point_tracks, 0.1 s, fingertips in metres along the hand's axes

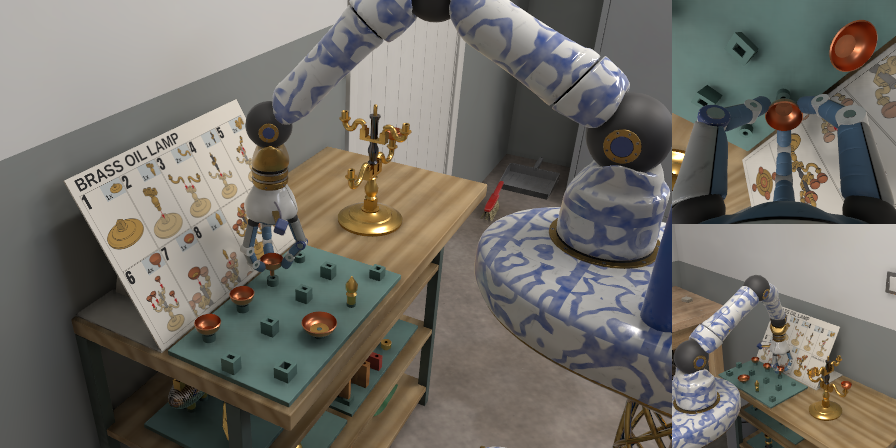R -113 61 1201, -3 87 50, -97 -15 21, 35, tips 0 -25 146, 22 12 146, -23 13 146. Base. Camera 712, 1 -87 -49
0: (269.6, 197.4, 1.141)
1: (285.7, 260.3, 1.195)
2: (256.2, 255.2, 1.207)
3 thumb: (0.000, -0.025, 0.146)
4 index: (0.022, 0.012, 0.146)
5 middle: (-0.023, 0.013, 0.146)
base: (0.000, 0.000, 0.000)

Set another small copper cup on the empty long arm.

0: (277.3, 187.1, 1.132)
1: (282.7, 249.6, 1.191)
2: (261.4, 244.2, 1.197)
3 thumb: (0.000, -0.017, 0.144)
4 index: (0.014, 0.008, 0.143)
5 middle: (-0.014, 0.008, 0.142)
